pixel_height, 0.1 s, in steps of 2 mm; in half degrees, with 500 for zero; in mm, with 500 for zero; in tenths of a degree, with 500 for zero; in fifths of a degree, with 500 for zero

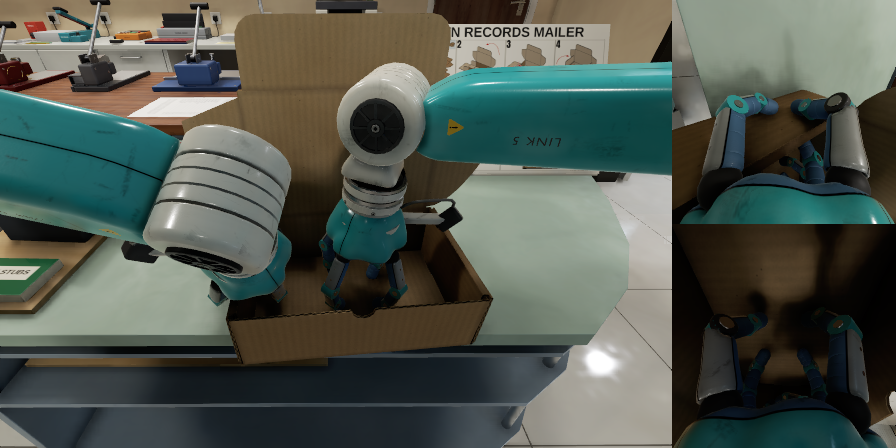R 26 290 276, -8 100 5, -65 -1 -76, 51, tips 0 -32 123, 33 0 123, 0 32 123, -33 0 123. L -99 271 281, -16 81 57, -72 -49 49, 14, tips 0 19 117, 18 0 118, 0 -9 114, -8 0 118. Base. Head 1 35. Camera 1048, 0 58 82, 100 0 0

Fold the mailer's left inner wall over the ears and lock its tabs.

R357290374500500501500t500500500i513500503m500500500r500500500 L254274385500501494486t500498499i493500496m500500500r514500490
